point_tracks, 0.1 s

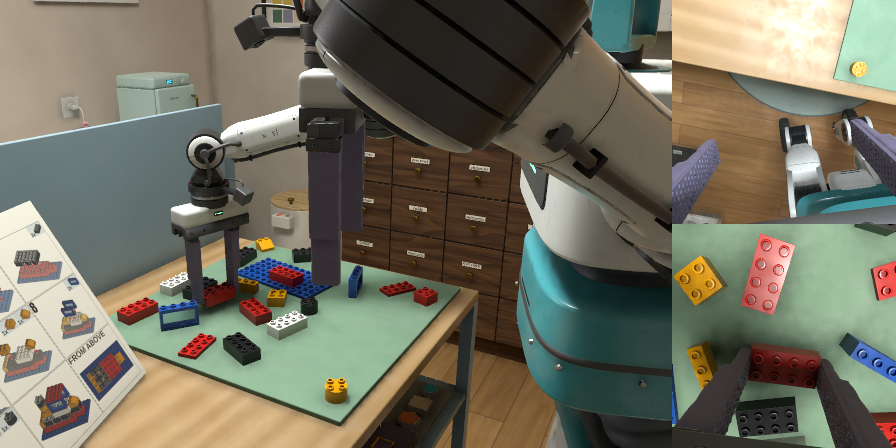R -217 119 1094, 0 94 33, -71 23 -66, 62. L 4 18 587, 0 94 33, 18 -32 93, 128. Base. Camera 1354, 0 -94 -33
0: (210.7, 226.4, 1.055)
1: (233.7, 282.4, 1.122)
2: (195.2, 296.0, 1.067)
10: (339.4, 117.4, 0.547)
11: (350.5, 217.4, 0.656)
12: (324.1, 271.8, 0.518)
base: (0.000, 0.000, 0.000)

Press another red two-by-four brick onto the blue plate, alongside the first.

0: (213.6, 220.5, 1.055)
1: (235.7, 278.4, 1.115)
2: (199.2, 288.5, 1.074)
10: (339.5, 117.4, 0.547)
11: (350.6, 217.4, 0.656)
12: (324.2, 271.8, 0.518)
base: (0.000, 0.000, 0.001)
